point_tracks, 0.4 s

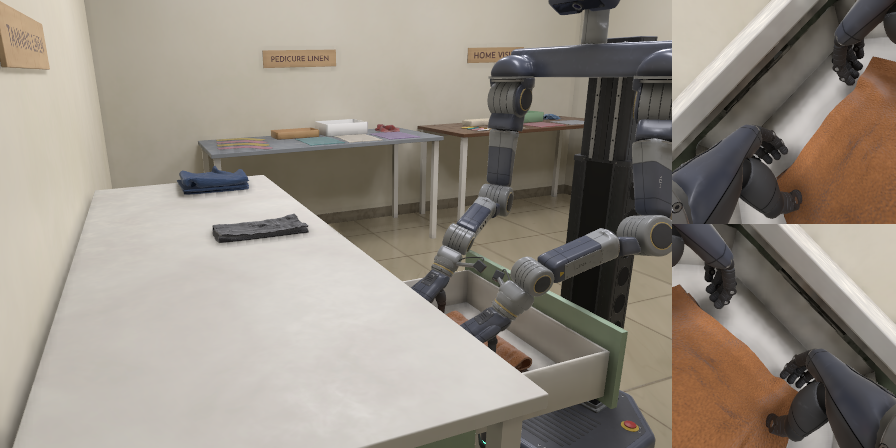R 240 261 1356, 3 96 28, -84 18 -52, 53, tips 15 13 124, 21 81 125, 4 81 125, -13 81 122, -27 83 109. L 308 312 1177, 2 96 28, 99 -6 12, 53, tips 15 -12 124, 21 -81 125, 4 -81 125, -12 -81 121, -27 -83 109. Base. Camera 1301, -3 -96 -28
0: (428.7, 280.9, 1.321)
1: (437.9, 319.9, 1.375)
2: (416.9, 327.7, 1.337)
3: (0.015, 0.013, 0.124)
4: (0.021, 0.081, 0.125)
5: (0.004, 0.081, 0.125)
6: (-0.013, 0.081, 0.122)
7: (-0.027, 0.083, 0.109)
10: (475.0, 313.2, 1.143)
11: (487.6, 360.3, 1.181)
12: (456.3, 363.1, 1.172)
13: (0.015, -0.012, 0.124)
14: (0.021, -0.081, 0.125)
15: (0.004, -0.081, 0.125)
16: (-0.012, -0.081, 0.121)
17: (-0.027, -0.083, 0.109)
base: (0.000, 0.000, 0.000)

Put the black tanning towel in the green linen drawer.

0: (427.1, 281.5, 1.319)
1: (436.2, 320.7, 1.372)
2: (415.4, 328.4, 1.334)
5: (0.004, 0.081, 0.124)
7: (-0.028, 0.082, 0.110)
10: (473.0, 313.3, 1.142)
11: (485.6, 360.4, 1.180)
12: (454.4, 363.3, 1.171)
13: (0.015, -0.013, 0.124)
